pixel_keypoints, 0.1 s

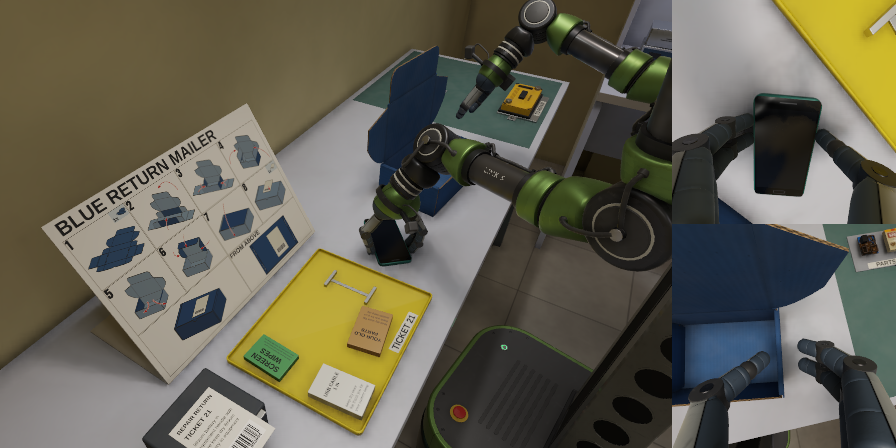R 315 -280 1095, -30 48 82, 60 -57 56, 30, tips 0 -24 146, 12 23 147, -12 23 146. L 115 45 934, 0 75 67, -98 12 -13, 66, tips 0 43 145, 12 -41 147, -12 -40 147. Base. Camera 667, 1 -75 -66

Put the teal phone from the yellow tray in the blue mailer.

R657271500624332502631321498t500500500i500500500m500500500 L577472489556548483585532496t500492499i500504500m500506500
